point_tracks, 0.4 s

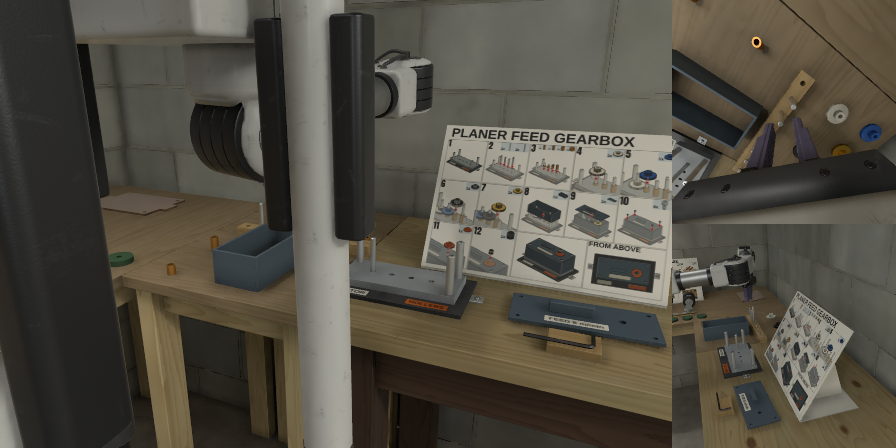R -158 -101 1145, 0 95 31, -39 -28 88, 26. Base. Camera 399, -1 -95 -31
0: (261.6, 123.5, 1.108)
1: (266.9, 180.0, 1.125)
2: (261.4, 175.9, 1.165)
base: (0.000, 0.000, 0.000)

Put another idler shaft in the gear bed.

0: (256.7, 134.2, 1.128)
1: (261.7, 189.6, 1.145)
2: (257.3, 184.9, 1.186)
